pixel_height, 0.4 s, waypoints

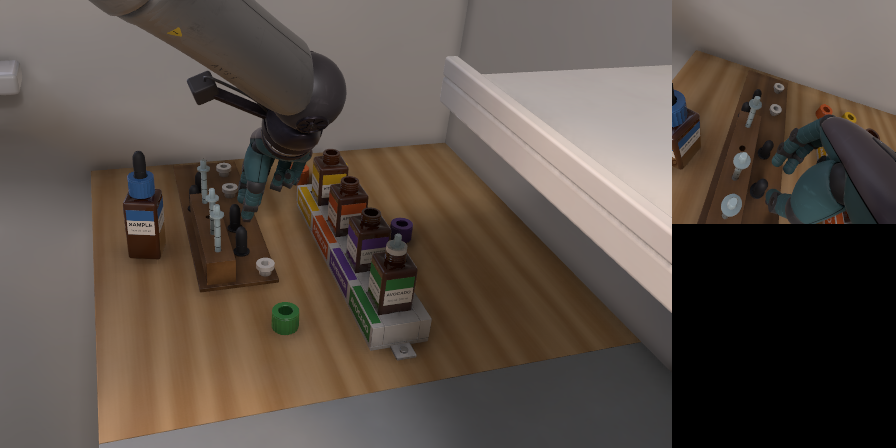R -81 450 753, -25 97 -1, -3 1 100, 23, tips 15 28 124, 24 66 126, 6 66 125, -10 40 66, -21 39 59. Base. Camera 534, 4 53 85, 100 -7 0

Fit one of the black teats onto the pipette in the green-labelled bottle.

R243223052501499500499t500500500i500500500m500500500r500500500l500500500 B500500500
